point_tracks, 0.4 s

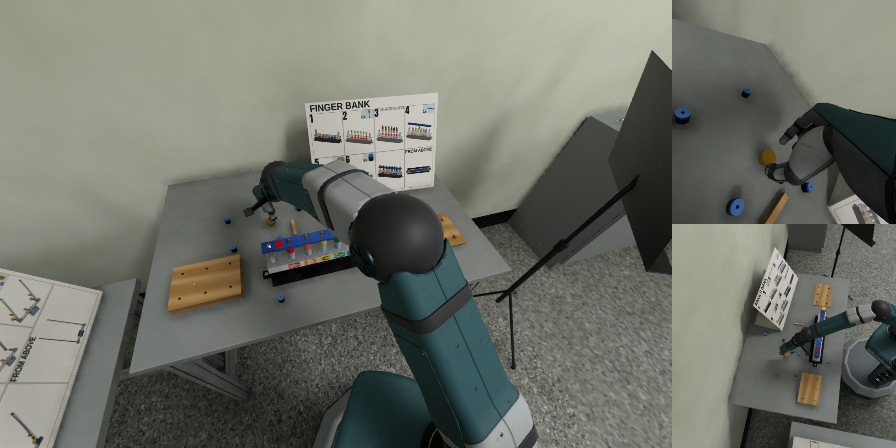R -200 -30 777, 0 64 76, -57 -63 53, 22, tips 15 21 124, 15 72 125, 7 43 74. Base. Head 22 50. Camera 1428, 0 -64 -77
0: (258.9, 182.2, 0.685)
1: (271.0, 217.2, 0.766)
2: (264.9, 208.7, 0.788)
3: (0.015, 0.021, 0.124)
4: (0.015, 0.072, 0.125)
5: (0.007, 0.043, 0.074)
base: (0.000, 0.000, 0.000)
head: (0.389, 0.875)

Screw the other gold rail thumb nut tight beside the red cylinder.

0: (260.9, 190.8, 0.709)
1: (272.5, 223.9, 0.789)
2: (266.5, 215.4, 0.812)
base: (0.000, 0.000, -0.001)
